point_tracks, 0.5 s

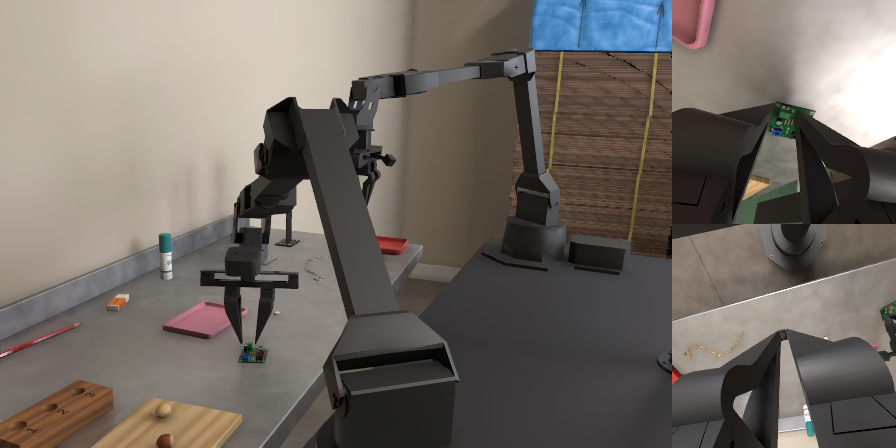R 44 -34 1122, -3 98 22, -31 20 -93, 7. L -136 176 972, -3 100 -3, 100 3 0, 20. Camera 417, 3 -97 -23
0: (362.4, 137.3, 1.095)
1: (361.6, 202.9, 1.134)
2: (357.5, 205.5, 1.109)
10: (250.3, 258.5, 0.975)
11: (260.6, 335.7, 0.972)
12: (234.8, 334.9, 0.972)

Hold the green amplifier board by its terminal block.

0: (362.3, 137.2, 1.095)
1: (361.3, 203.1, 1.132)
2: (357.8, 205.2, 1.111)
10: (250.5, 259.6, 0.975)
11: (256.5, 336.7, 0.972)
12: (239.3, 336.2, 0.972)
